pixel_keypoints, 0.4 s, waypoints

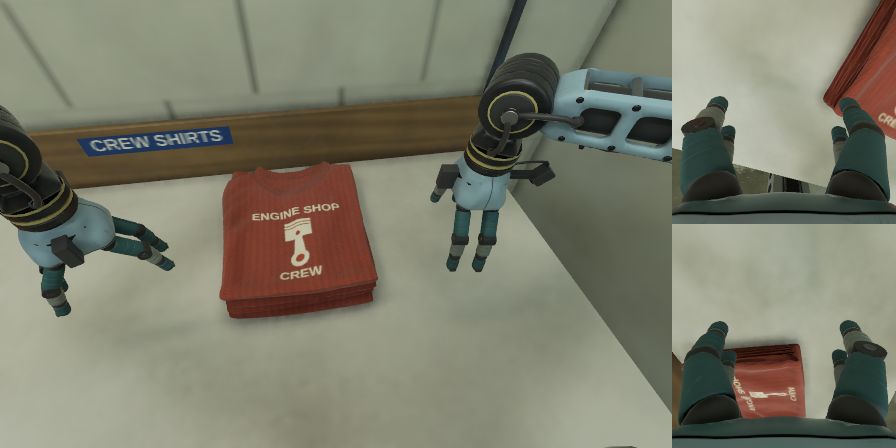R 187 4 514, -1 62 79, 0 79 -62, 112, tips 19 -66 131, 19 66 131, -19 66 131, -19 -66 131. L -307 69 454, -2 62 79, 86 -40 33, 112, tips 18 66 131, 19 -66 131, -19 -66 131, -19 66 131. Base. Head -9 49. Camera 576, 0 -66 -75

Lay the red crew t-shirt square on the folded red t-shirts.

R659405515622450510640546508t500500500i500500500m500500500r500500500 L202485507304526525210620477i500500500m500501500r500500500 B500500500
